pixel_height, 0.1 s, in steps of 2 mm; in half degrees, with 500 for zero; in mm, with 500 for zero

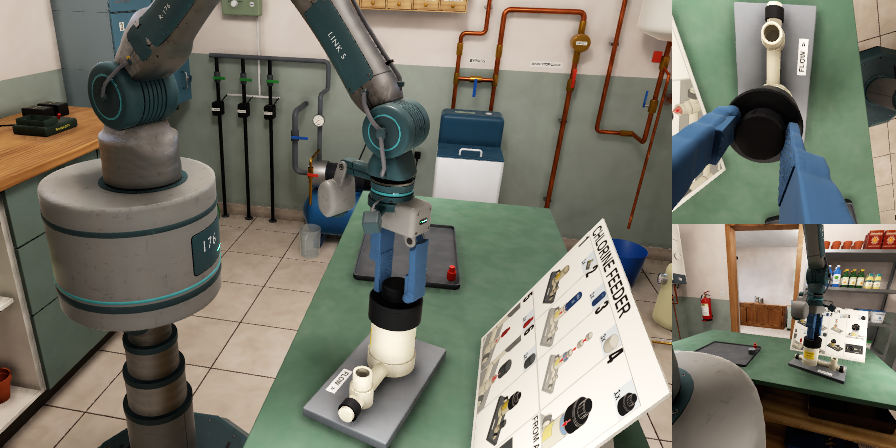R 90 428 752, 0 100 -1, -72 1 69, 45. Camera 1386, 1 40 92, 100 -3 0

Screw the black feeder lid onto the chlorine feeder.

R390281478501557499494
